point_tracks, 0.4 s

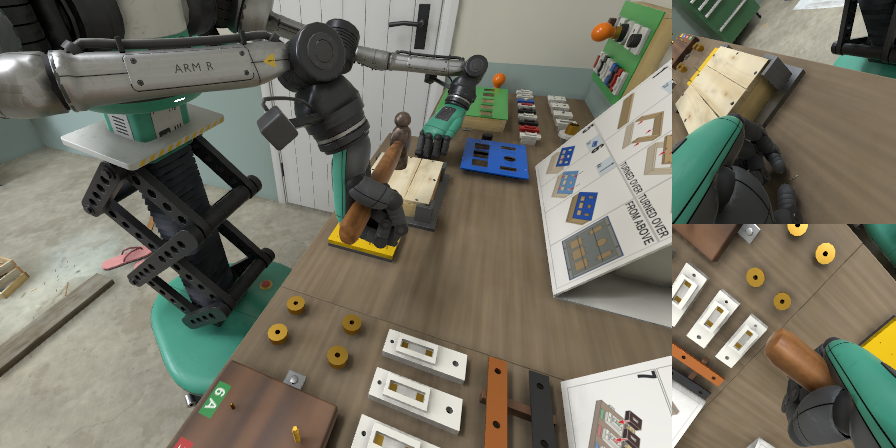R 93 16 375, 85 52 1, -39 63 67, 0, tips 19 65 97, 20 42 63, 6 42 64, -11 38 61, -21 34 59. L 237 -164 818, 2 78 62, 73 -44 52, 5, tips 18 -33 106, 18 -61 108, 6 -44 74, -10 -40 66, -21 -39 60. Base. Camera 1185, -2 -78 -62
0: (326.6, 183.5, 0.373)
1: (418.9, 231.7, 0.368)
2: (409.4, 241.9, 0.381)
3: (0.019, 0.065, 0.097)
4: (0.020, 0.042, 0.063)
5: (0.006, 0.042, 0.064)
6: (-0.011, 0.038, 0.061)
7: (-0.021, 0.034, 0.059)
10: (436.2, 112.2, 0.743)
11: (430.5, 157.4, 0.825)
12: (424.9, 160.6, 0.812)
13: (0.018, -0.033, 0.106)
14: (0.018, -0.061, 0.108)
15: (0.006, -0.044, 0.074)
16: (-0.010, -0.040, 0.066)
17: (-0.021, -0.039, 0.060)
base: (0.000, 0.000, 0.000)

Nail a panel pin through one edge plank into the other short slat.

0: (325.7, 182.1, 0.371)
1: (418.2, 230.6, 0.368)
2: (408.7, 240.5, 0.382)
3: (0.025, 0.081, 0.073)
4: (0.019, 0.041, 0.061)
5: (0.006, 0.042, 0.062)
6: (-0.012, 0.039, 0.057)
7: (-0.020, 0.035, 0.052)
10: (435.7, 113.3, 0.745)
11: (429.7, 158.5, 0.826)
12: (425.1, 161.2, 0.815)
13: (0.018, -0.038, 0.106)
14: (0.018, -0.056, 0.108)
17: (-0.021, -0.040, 0.060)
